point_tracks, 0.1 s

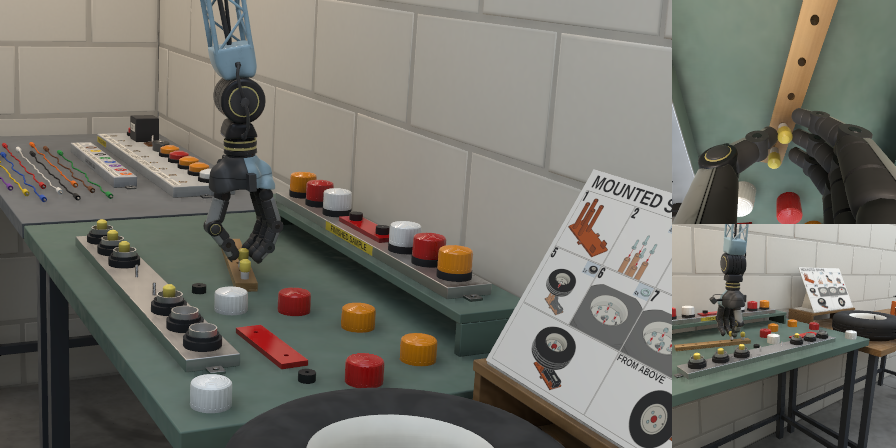R -172 44 2040, 0 97 26, 92 -11 39, 17, tips 0 -20 176, 30 19 178, 0 20 178, -30 18 178. Camera 1448, 5 -97 -24
0: (240.3, 183.4, 2.009)
1: (232.3, 248.0, 2.033)
2: (251.2, 245.7, 2.047)
3: (0.000, -0.020, 0.176)
4: (0.030, 0.019, 0.178)
5: (0.000, 0.020, 0.178)
6: (-0.030, 0.018, 0.178)

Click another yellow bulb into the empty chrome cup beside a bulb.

0: (239.7, 171.6, 1.999)
1: (235.9, 236.2, 2.026)
2: (246.5, 234.9, 2.034)
3: (0.000, -0.010, 0.172)
4: (0.030, 0.014, 0.176)
5: (0.000, 0.014, 0.176)
6: (-0.030, 0.013, 0.176)
